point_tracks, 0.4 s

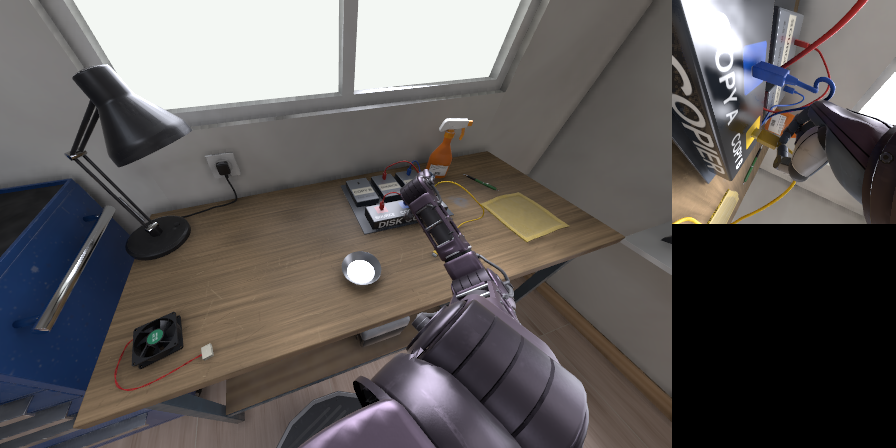R 314 -111 722, 84 14 52, -30 -68 67, 0, tips 13 31 91, 16 44 93, 6 37 53, -8 36 47, -18 35 43. Base. Head -39 46. Camera 524, 0 -70 -72
0: (407.3, 179.7, 0.660)
1: (434.3, 190.5, 0.715)
2: (430.6, 186.9, 0.729)
3: (0.013, 0.031, 0.091)
4: (0.016, 0.044, 0.093)
5: (0.006, 0.037, 0.053)
6: (-0.008, 0.036, 0.047)
7: (-0.018, 0.035, 0.043)
base: (0.000, 0.000, 0.000)
head: (-0.674, 0.801)

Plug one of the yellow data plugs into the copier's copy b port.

0: (406.8, 180.4, 0.661)
1: (433.5, 191.3, 0.717)
2: (429.9, 187.7, 0.730)
3: (0.016, 0.042, 0.085)
4: (0.019, 0.032, 0.085)
5: (0.006, 0.037, 0.052)
6: (-0.009, 0.035, 0.048)
